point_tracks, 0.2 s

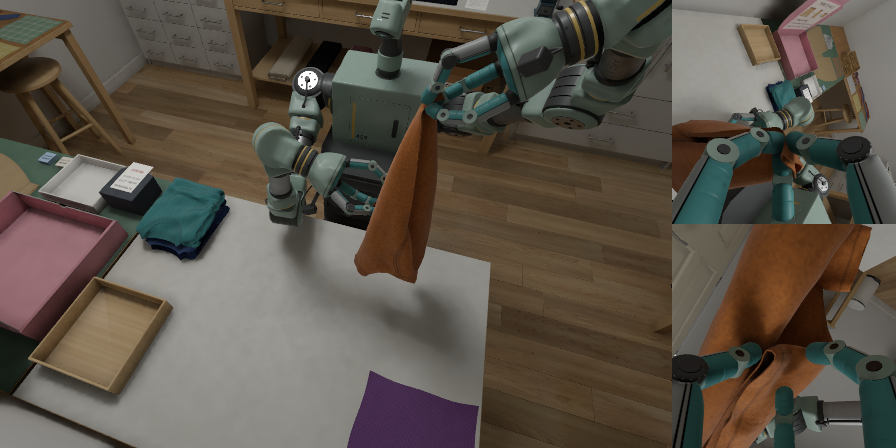R 85 -50 706, 89 46 4, 35 -72 60, 45, tips 0 -31 146, 27 15 146, -26 16 146. L 129 -162 466, -82 29 50, -57 -52 -64, 0, tips 0 9 143, 6 -3 143, -4 -4 141. Base. Camera 863, 0 -59 -81
0: (324.6, 171.2, 0.702)
1: (372.2, 209.9, 0.687)
2: (381.2, 188.0, 0.726)
3: (0.000, -0.031, 0.146)
4: (0.027, 0.015, 0.146)
5: (-0.026, 0.016, 0.146)
10: (529.2, 54.8, 0.406)
11: (428.3, 96.6, 0.459)
12: (434.2, 107.6, 0.472)
13: (0.000, 0.009, 0.143)
14: (0.006, -0.003, 0.143)
15: (-0.004, -0.004, 0.141)
base: (0.000, 0.000, 0.000)

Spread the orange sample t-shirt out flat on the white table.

0: (324.9, 171.9, 0.701)
1: (372.6, 210.6, 0.686)
2: (381.6, 188.8, 0.725)
10: (529.3, 54.7, 0.406)
11: (424.8, 89.9, 0.452)
12: (437.4, 113.6, 0.479)
13: (0.000, -0.011, 0.129)
14: (-0.020, 0.012, 0.119)
15: (0.020, 0.011, 0.119)
